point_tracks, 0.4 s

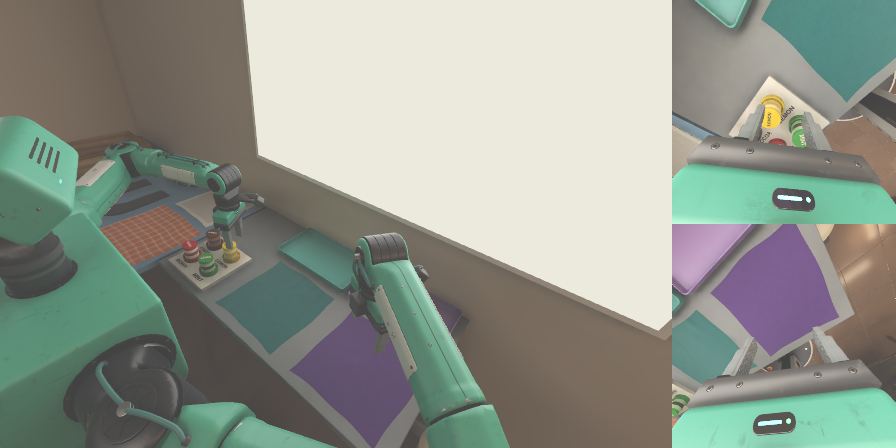R 68 224 646, -6 82 57, 42 54 -73, 83. L -318 46 952, -6 81 58, -20 56 -80, 55. Base. Camera 725, 5 -82 -57
0: (374.1, 288.9, 0.578)
1: (355.4, 310.1, 0.684)
2: (379.7, 348.5, 0.609)
10: (227.8, 205.4, 0.882)
11: (227.7, 245.2, 0.922)
12: (238.9, 230.8, 0.982)
base: (0.000, 0.000, 0.000)

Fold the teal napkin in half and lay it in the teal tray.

0: (331.7, 271.2, 0.650)
1: (331.2, 295.1, 0.751)
2: (326.5, 322.1, 0.686)
10: (238.7, 214.3, 0.854)
11: (236.2, 253.3, 0.899)
12: (250.7, 240.9, 0.949)
